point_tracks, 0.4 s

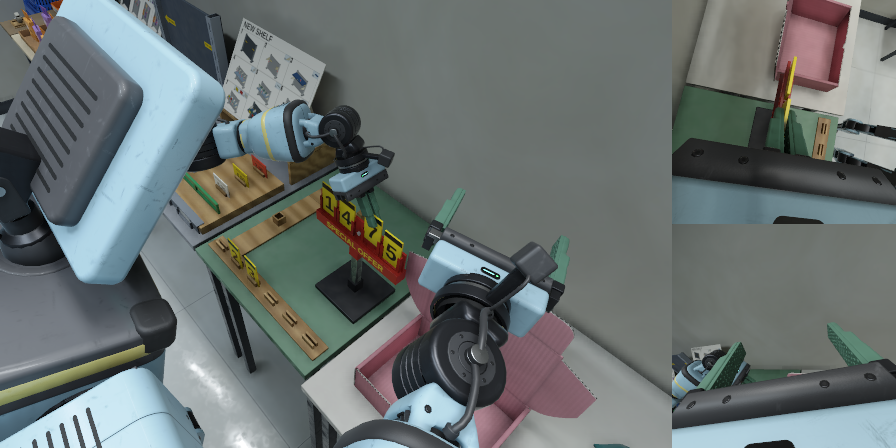R 191 0 503, 48 -58 65, 86 45 -24, 110. L 80 -8 943, 34 87 35, -75 48 -45, 3. Base. Camera 974, 1 -69 -73
0: (475.4, 296.9, 0.424)
1: (451.8, 197.6, 0.518)
2: (562.4, 249.9, 0.487)
10: (354.1, 167.0, 0.901)
11: (369.0, 221.9, 0.938)
12: (376.9, 216.6, 0.948)
base: (0.000, 0.000, 0.000)

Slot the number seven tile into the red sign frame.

10: (354.0, 170.8, 0.908)
11: (369.3, 224.8, 0.946)
12: (376.1, 220.3, 0.955)
